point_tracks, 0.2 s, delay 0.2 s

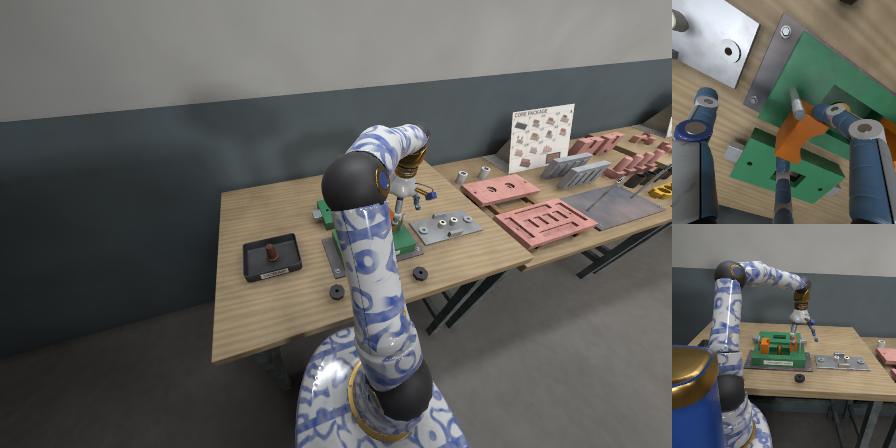R 193 -39 733, 0 70 72, -95 21 -21, 102, tips 0 -86 146, 40 21 148, -40 21 148. Base. Head -18 46. Camera 604, 0 -70 -72
0: (401.8, 180.6, 0.647)
1: (410.4, 207.5, 0.745)
2: (376.8, 215.0, 0.720)
3: (0.000, -0.086, 0.146)
4: (0.040, 0.021, 0.148)
5: (-0.040, 0.021, 0.148)
base: (0.000, 0.000, 0.000)
head: (-0.310, 0.798)

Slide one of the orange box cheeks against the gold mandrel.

0: (398.9, 188.4, 0.615)
1: (406.1, 215.9, 0.712)
2: (375.3, 223.0, 0.690)
4: (0.033, 0.020, 0.147)
5: (-0.033, 0.020, 0.147)
